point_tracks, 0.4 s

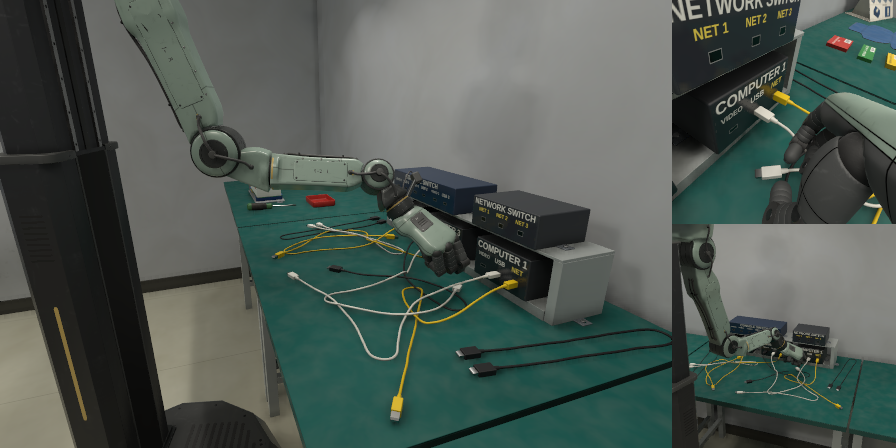R 249 101 868, 34 79 51, 54 28 -79, 12, tips 22 34 129, 23 79 131, 8 52 90, -13 48 80. Base. Camera 1211, -2 -95 -30
0: (433.2, 226.1, 0.807)
1: (439.0, 264.7, 0.881)
2: (449.8, 269.9, 0.855)
3: (0.022, 0.034, 0.129)
4: (0.023, 0.079, 0.131)
5: (0.008, 0.052, 0.090)
6: (-0.013, 0.048, 0.080)
base: (0.000, 0.000, 0.000)

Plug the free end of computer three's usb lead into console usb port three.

0: (441.2, 238.2, 0.779)
1: (444.7, 277.0, 0.854)
2: (456.6, 282.5, 0.830)
5: (0.008, 0.052, 0.089)
6: (-0.013, 0.048, 0.079)
